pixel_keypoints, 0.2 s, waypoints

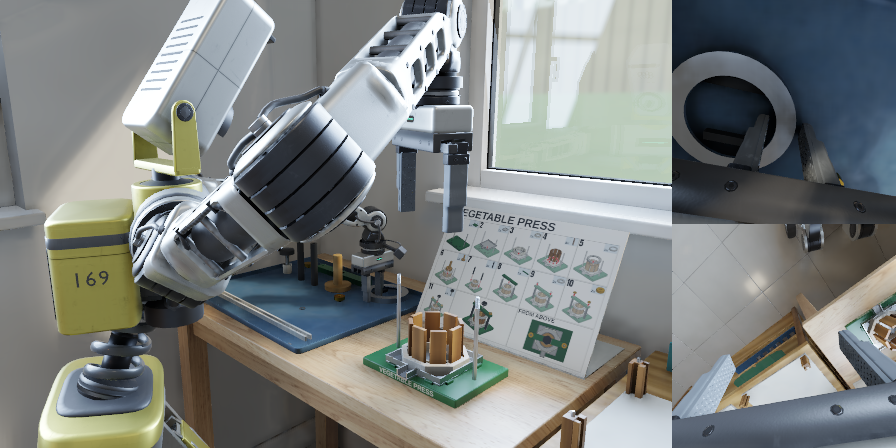R 108 -16 652, 1 97 22, -29 -21 93, 110. L 98 190 1485, 1 97 22, -76 15 -63, 33. Base. Camera 535, -2 -97 -22

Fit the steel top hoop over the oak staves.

R592323500 L535540500528608500542601500 B500500500
